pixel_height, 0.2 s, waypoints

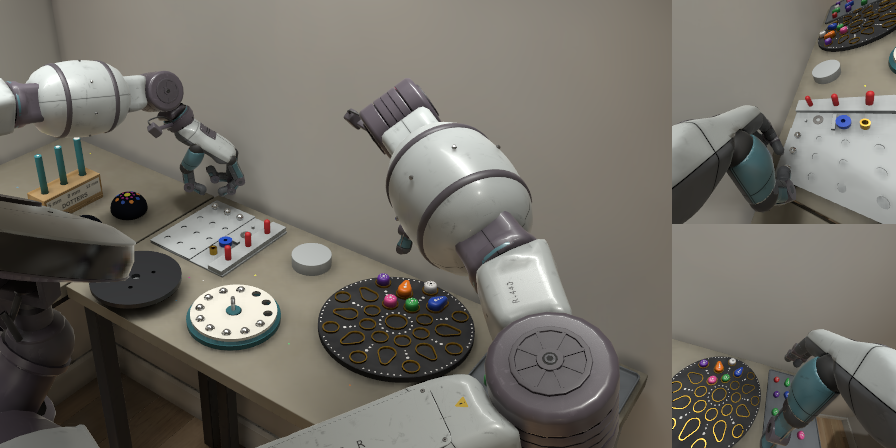R 173 684 1058, 0 100 0, 80 0 60, 119, tips 21 -14 152, 30 130 154, 6 130 155. L -247 913 1533, -8 100 -1, -99 -8 -11, 11, tips 24 -35 133, 26 -79 135, 9 -54 93. Camera 962, 1 54 84, 100 -2 0

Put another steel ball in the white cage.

R439227279 L214196035501500500499t500498499i500503499m500500497
